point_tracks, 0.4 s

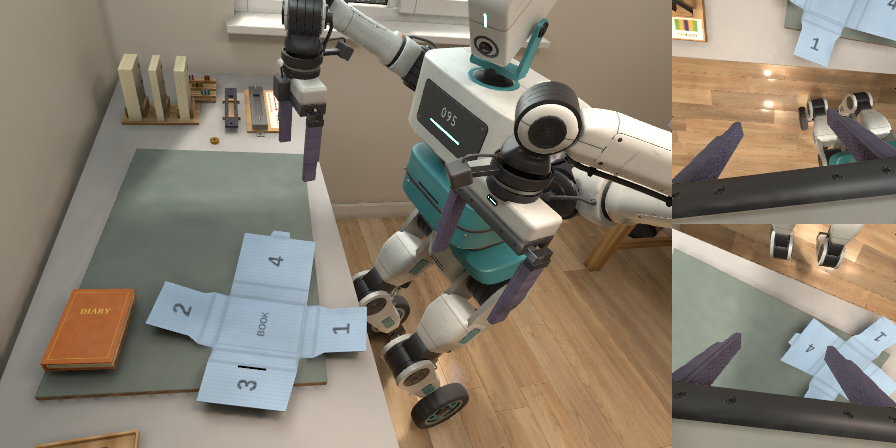R -78 -137 836, -11 73 67, 40 65 -64, 128. L 192 78 621, -11 73 67, -40 -65 64, 128. Base. Camera 1504, 11 -73 -67
0: (298.8, 96.3, 0.755)
1: (283.2, 133.7, 0.883)
2: (308.9, 174.9, 0.788)
10: (497.0, 215.0, 0.540)
11: (438.4, 241.7, 0.669)
12: (499.5, 316.3, 0.573)
base: (0.000, 0.000, 0.000)

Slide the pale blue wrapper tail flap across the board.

0: (299.0, 96.4, 0.755)
1: (283.4, 133.8, 0.883)
2: (309.1, 175.1, 0.788)
10: (497.8, 215.4, 0.540)
11: (439.0, 242.0, 0.668)
12: (500.2, 316.7, 0.573)
base: (0.027, 0.003, 0.225)
